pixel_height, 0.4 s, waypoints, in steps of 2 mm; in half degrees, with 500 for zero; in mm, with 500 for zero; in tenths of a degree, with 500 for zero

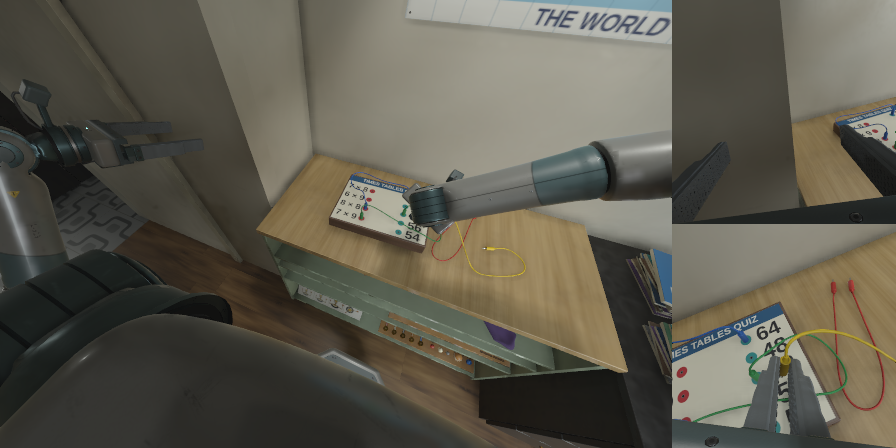R 273 523 445, 34 73 59, 63 29 -72, 11. L -367 298 484, 57 36 74, 80 -4 -59, 128. Base. Camera 1471, 0 80 60, 100 0 0

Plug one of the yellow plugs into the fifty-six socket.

R402213453494489459489 L180135587500500500500 B500500500
